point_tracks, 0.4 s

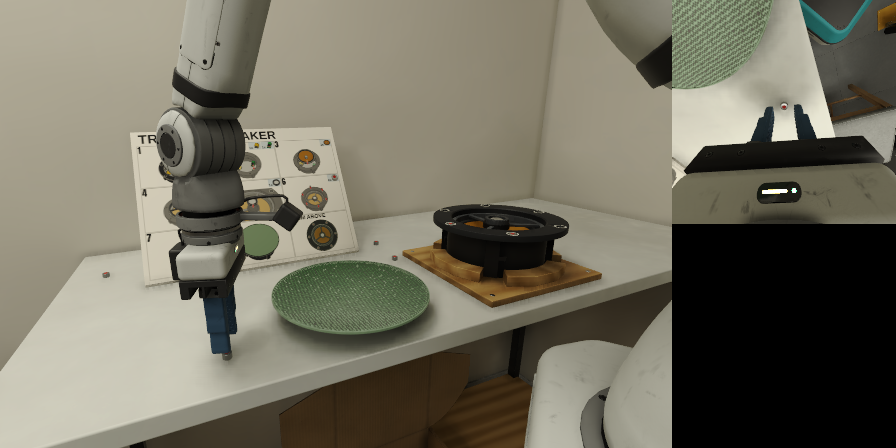R -134 131 436, 2 96 27, 7 26 -96, 29. Camera 276, -2 -96 -27
0: (212.1, 237.1, 0.404)
1: (227.7, 321.4, 0.459)
2: (218.7, 343.8, 0.412)

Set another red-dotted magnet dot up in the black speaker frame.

0: (213.9, 252.5, 0.409)
1: (229.1, 334.1, 0.464)
2: (220.4, 357.7, 0.417)
